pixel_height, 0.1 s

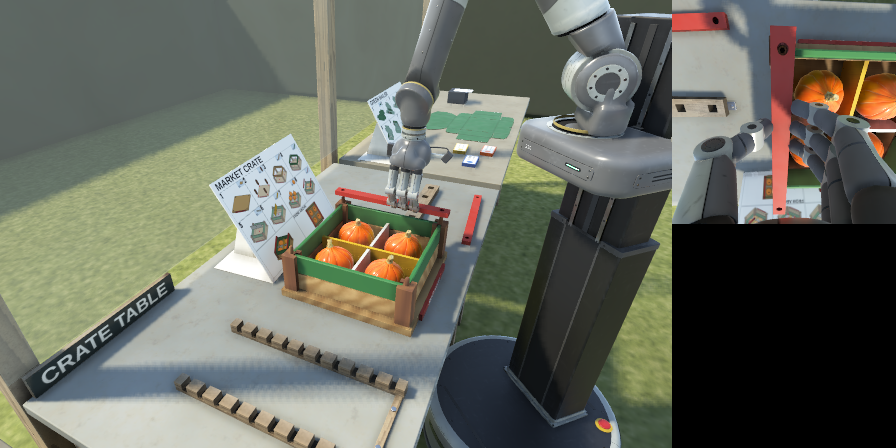R 182 506 982, -2 100 -2, -47 -3 -88, 21, tips 0 -27 176, 30 17 178, 0 17 178, -30 18 177. Base. Camera 677, -1 51 86, 100 2 0

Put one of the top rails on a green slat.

R406201166500500500485t500512496i500495498m500493498r500495499 B500500500
